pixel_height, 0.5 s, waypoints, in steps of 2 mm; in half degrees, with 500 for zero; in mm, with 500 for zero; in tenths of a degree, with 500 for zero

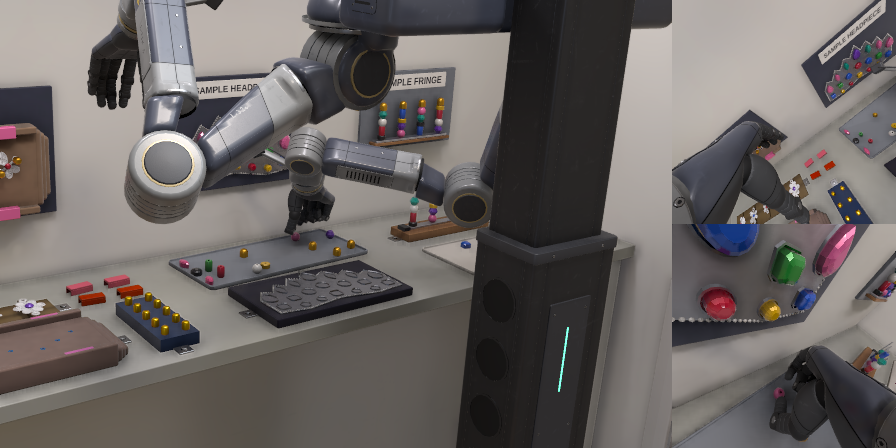R -46 588 1744, -18 98 12, 33 -5 94, 15, tips 17 26 107, 17 68 108, 6 43 74, -10 40 66, -21 39 60. L -285 285 1376, 0 100 0, 57 0 -82, 96, tips 15 12 123, 21 -106 124, 4 -106 125, -13 -107 122, -28 -104 102. Base. Camera 1434, 2 31 95, 100 -6 0

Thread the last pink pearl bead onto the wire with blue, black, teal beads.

R295239412500500500497t501504500i501496500m500500499r500500499l500500500 L134107574
